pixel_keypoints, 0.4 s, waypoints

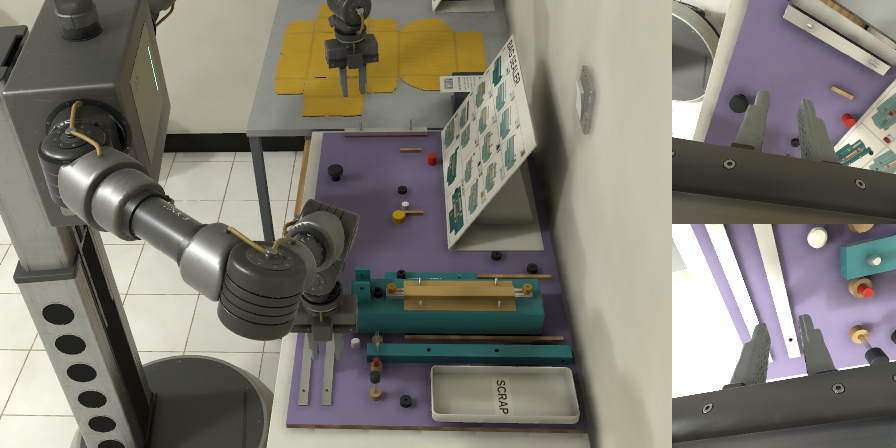R -15 221 1438, 5 76 65, 100 -1 -7, 29. L 39 -303 1866, 6 76 65, 98 -16 10, 28. Base. Camera 1973, -6 -76 -65

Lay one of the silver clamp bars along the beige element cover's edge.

R487645521478712520505714520 L514226500 B500500500
